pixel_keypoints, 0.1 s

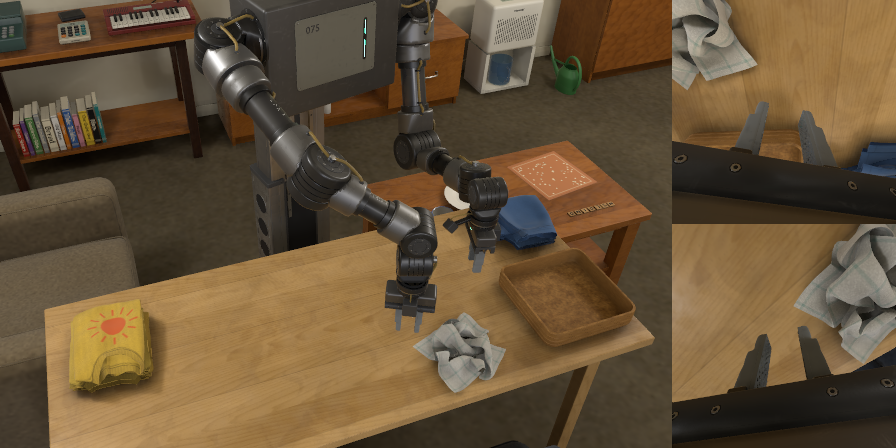R 166 234 1547, 0 77 64, 99 9 -11, 32. L 343 93 1651, -1 78 62, -6 -62 78, 35. Base. Camera 2037, 0 -77 -64

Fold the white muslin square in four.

R582601509565652510590657508 L645503499636546501639571498 B500500500
